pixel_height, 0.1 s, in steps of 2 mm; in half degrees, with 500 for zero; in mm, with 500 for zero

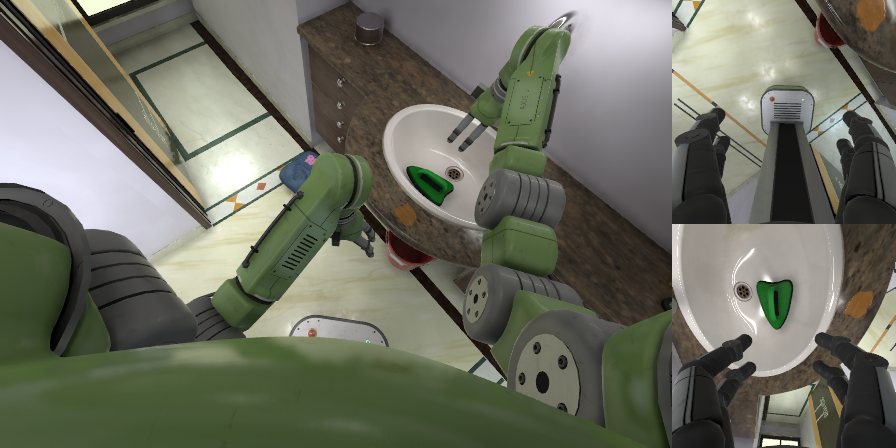R 346 610 529, -10 99 12, -67 2 -74, 70, tips 18 -43 147, 18 43 147, -18 43 147, -18 -43 147. L 5 616 226, 0 100 0, 99 0 -14, 126, tips 18 74 147, 18 -74 147, -18 -74 147, -18 74 147. Camera 1653, 0 92 40, 100 0 0

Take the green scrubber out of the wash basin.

R465133520500500500499t500501500i500500500m500500500r500500500 L337240518500500500500
